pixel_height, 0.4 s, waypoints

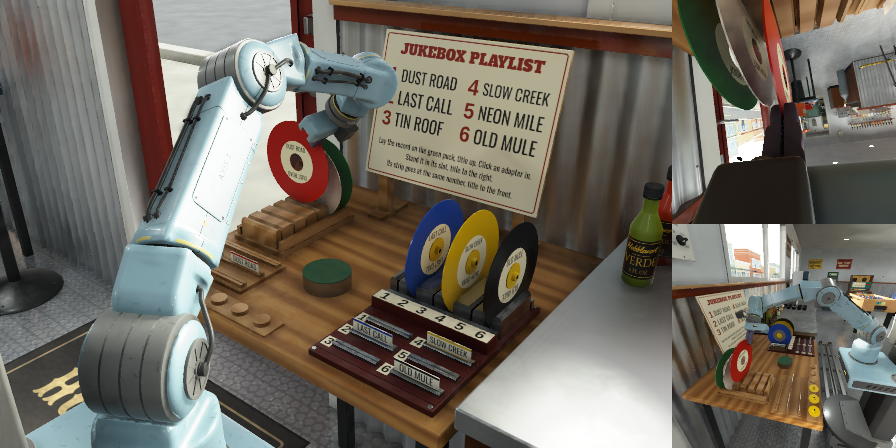R -50 439 1277, -53 72 46, -66 0 -76, 1. Base. Camera 647, -1 44 90, 100 3 0

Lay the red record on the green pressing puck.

R314146226497453476499 B500500500
